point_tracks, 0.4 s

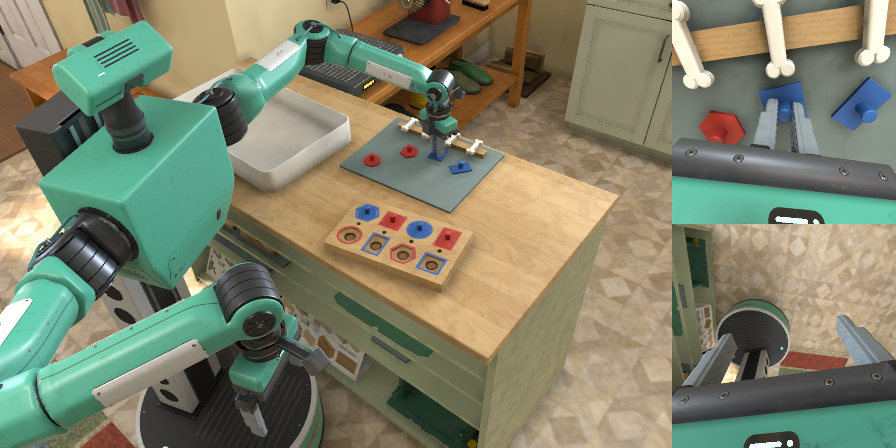R -84 245 853, 10 73 68, -39 66 -65, 110. L 295 -214 1699, 10 73 68, 53 54 -65, 15. Base. Camera 1882, -10 -73 -68
0: (262.0, 342.2, 0.772)
1: (296.3, 355.0, 0.895)
2: (255.9, 430.2, 0.811)
10: (437.3, 114.1, 1.617)
11: (440.5, 152.0, 1.687)
12: (432.8, 146.6, 1.710)
base: (0.000, 0.000, 0.000)

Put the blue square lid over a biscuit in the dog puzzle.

0: (261.5, 342.2, 0.772)
1: (296.0, 354.9, 0.895)
2: (255.5, 430.1, 0.811)
10: (436.8, 105.6, 1.547)
11: (439.7, 145.2, 1.618)
12: (432.7, 140.5, 1.638)
